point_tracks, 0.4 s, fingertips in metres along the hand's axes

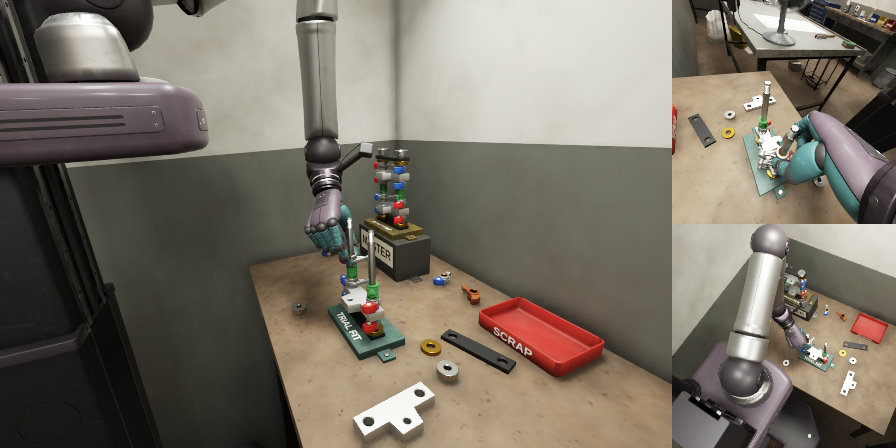R 29 62 583, 43 89 14, -38 32 -87, 8, tips 16 31 124, 16 63 125, 7 45 63, -10 43 56, -22 41 51. Base. Camera 372, -6 -95 -30
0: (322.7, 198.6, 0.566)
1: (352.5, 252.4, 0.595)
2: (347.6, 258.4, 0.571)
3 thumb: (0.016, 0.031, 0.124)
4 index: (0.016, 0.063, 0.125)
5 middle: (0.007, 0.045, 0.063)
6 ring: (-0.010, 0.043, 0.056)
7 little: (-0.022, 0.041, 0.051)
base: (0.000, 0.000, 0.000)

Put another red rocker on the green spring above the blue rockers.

0: (322.7, 198.4, 0.566)
1: (353.6, 250.8, 0.601)
2: (346.4, 259.7, 0.566)
3 thumb: (0.016, 0.020, 0.124)
4 index: (0.016, 0.075, 0.125)
5 middle: (0.007, 0.044, 0.068)
6 ring: (-0.010, 0.043, 0.059)
7 little: (-0.022, 0.041, 0.054)
